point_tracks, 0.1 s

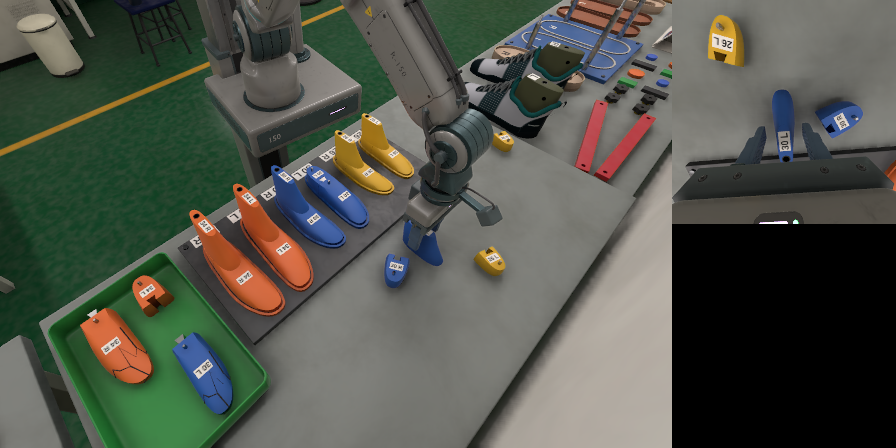R 168 19 636, 0 59 81, -72 56 -40, 51. Base. Camera 563, -1 -59 -81
0: (438.8, 191.0, 0.539)
1: (434.5, 222.4, 0.651)
2: (411.5, 243.8, 0.622)
base: (0.000, 0.000, 0.000)

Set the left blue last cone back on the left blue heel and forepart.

0: (438.1, 192.3, 0.542)
1: (434.0, 223.4, 0.654)
2: (411.1, 244.7, 0.625)
